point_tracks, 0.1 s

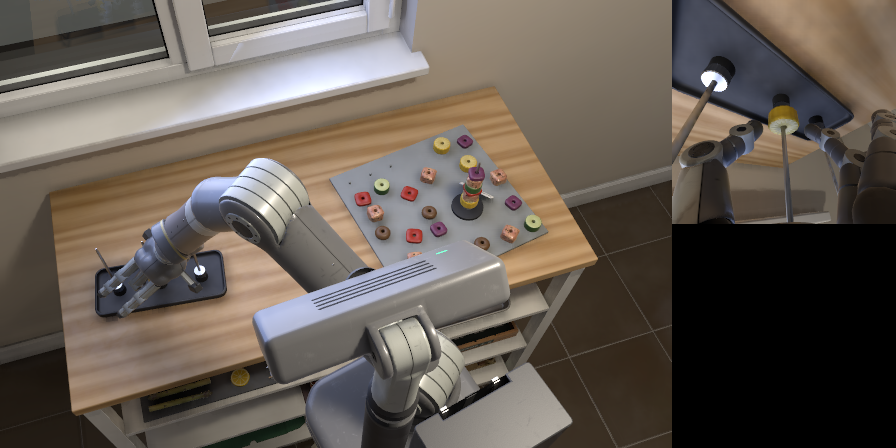R -408 105 1542, -39 29 88, -66 57 -48, 56, tips 0 -41 176, 30 116 164, 0 38 178, -30 120 162. Base. Camera 2266, 0 -54 -84
0: (163.4, 256.6, 1.437)
1: (167.8, 259.5, 1.560)
2: (141.3, 279.9, 1.524)
3: (0.000, -0.041, 0.176)
4: (0.030, 0.116, 0.164)
5: (0.000, 0.038, 0.178)
6: (-0.030, 0.120, 0.162)
base: (0.000, 0.000, 0.000)

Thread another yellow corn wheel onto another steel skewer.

0: (160.2, 248.0, 1.408)
1: (165.0, 251.6, 1.531)
2: (137.6, 272.3, 1.494)
4: (0.030, 0.124, 0.157)
6: (-0.030, 0.124, 0.158)
